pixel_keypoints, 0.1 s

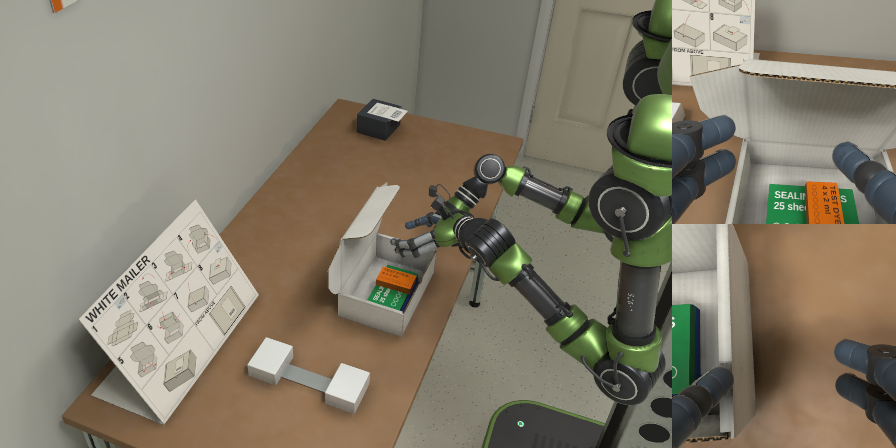R 244 26 1839, -46 53 71, 41 -58 70, 62, tips 0 -40 145, 12 39 147, -12 39 146. L 154 25 1573, -80 13 58, 42 -57 70, 60, tips 0 39 146, 12 -38 147, -12 -37 146. Base. Camera 2063, 0 -77 -63

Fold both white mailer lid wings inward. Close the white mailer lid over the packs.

R620467496590518499598493494t500508499i500494500m500494500 L608510494567503496553540494t500500500i500500500m500500501 B500500500
